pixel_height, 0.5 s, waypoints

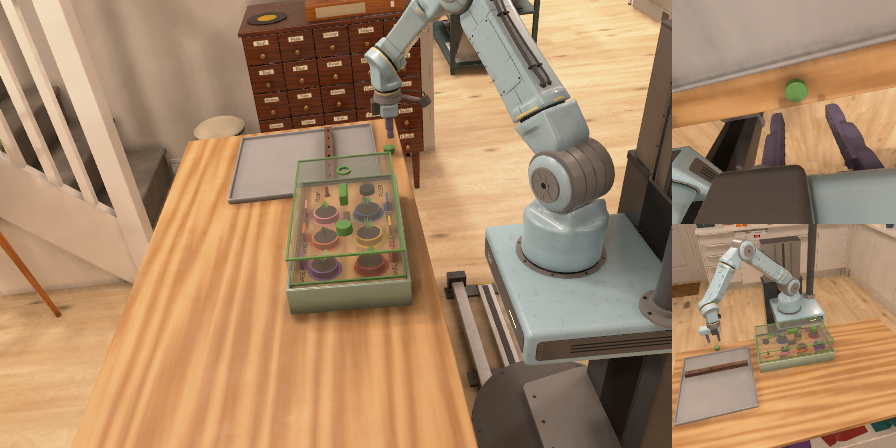R 62 690 1378, 0 100 0, -2 0 100, 42. Base. Camera 760, -6 57 82, 99 11 0

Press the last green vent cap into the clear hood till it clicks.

R390139047501500500500 B500500500
